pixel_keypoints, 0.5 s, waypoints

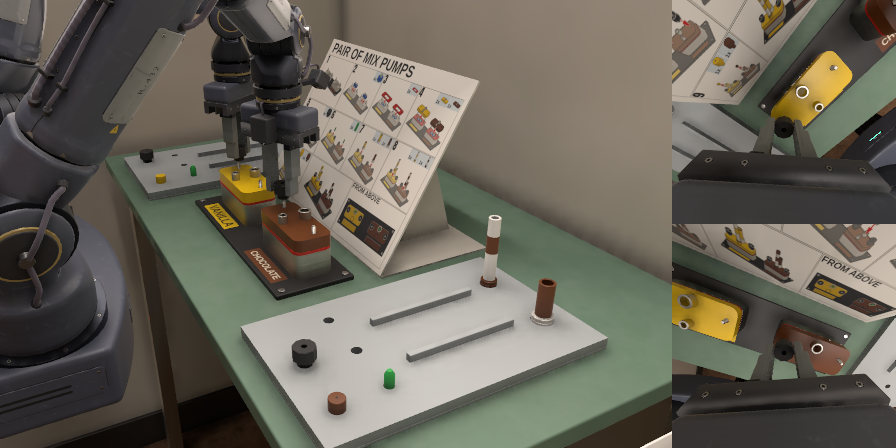R -81 -59 955, 1 91 42, 81 24 -54, 27. L -171 -133 1116, 1 91 42, -44 38 -81, 25. Base. Camera 439, -1 -91 -42

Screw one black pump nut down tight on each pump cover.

R442331502441445494451450509 L396291503399394512404390494 B500500500
